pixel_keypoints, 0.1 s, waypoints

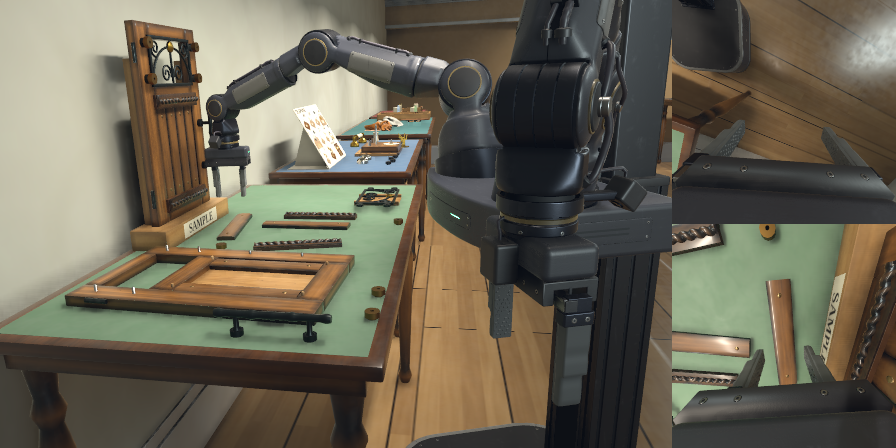R -282 -86 1436, 4 97 26, -100 3 5, 56. L 179 120 494, 4 96 26, 15 25 -96, 110. Base. Camera 385, -4 -96 -26

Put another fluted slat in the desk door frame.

R394416518 L699507499731751499660647499 B501500500
